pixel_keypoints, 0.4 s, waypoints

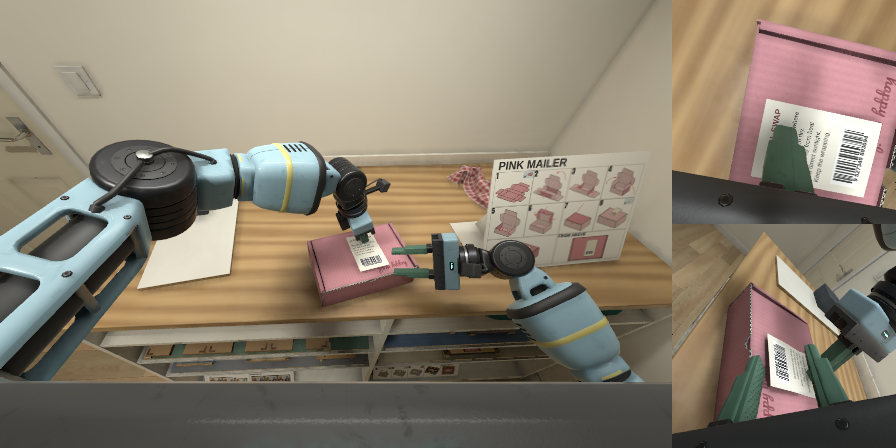R 141 85 538, -94 7 34, -16 -96 -24, 40. L 74 36 633, 28 60 75, 27 70 -66, 0. Base. Head 0 46. Camera 569, 0 -70 -72

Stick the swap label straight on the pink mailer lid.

R657548434592563441592525426 L522487445534538447529526457 B500500500
